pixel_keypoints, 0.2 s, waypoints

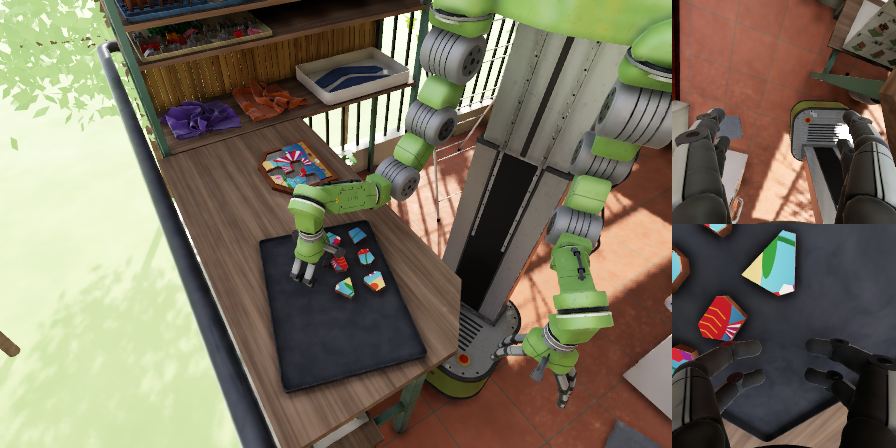R -58 129 1043, 1 70 72, -46 64 -62, 43, tips 18 -30 130, 18 29 130, -18 30 131, -18 -29 131. L 422 322 845, 1 70 72, -73 -48 48, 126, tips 18 74 147, 18 -74 147, -18 -74 147, -18 74 147. Base. Camera 872, -1 -70 -72

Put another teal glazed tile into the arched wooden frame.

R475525500482559498473580503t500499500i500500500m500500499r500500499 L713679501661687500726753500 B450479500
